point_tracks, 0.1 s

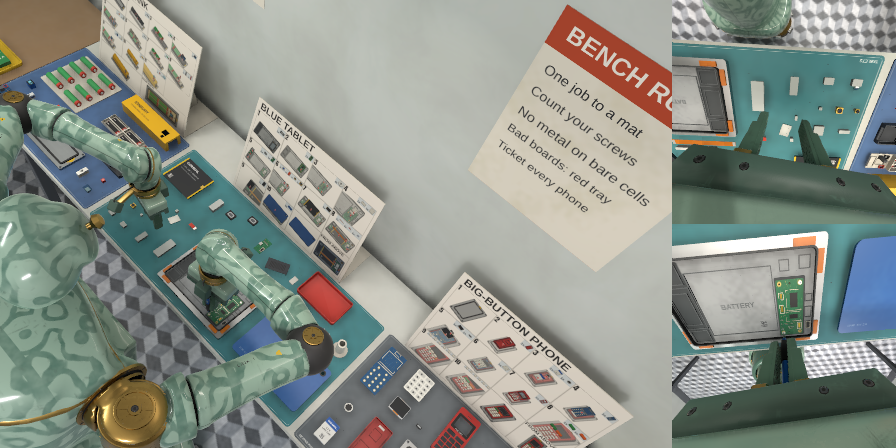R -294 184 1278, -24 62 74, 81 55 -20, 11. L -456 -19 1360, -15 53 83, -59 -73 35, 43. Base. Camera 1282, 15 -53 -84
0: (213.3, 273.3, 1.189)
1: (204.4, 297.8, 1.281)
2: (214.5, 305.5, 1.275)
10: (145.5, 187.5, 1.260)
11: (146.2, 206.5, 1.371)
12: (158.1, 224.8, 1.349)
base: (0.000, 0.000, 0.000)

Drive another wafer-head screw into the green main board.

0: (214.5, 279.0, 1.182)
1: (208.4, 299.9, 1.280)
2: (211.2, 307.3, 1.272)
10: (145.6, 187.5, 1.260)
11: (146.3, 206.5, 1.371)
12: (158.1, 224.8, 1.349)
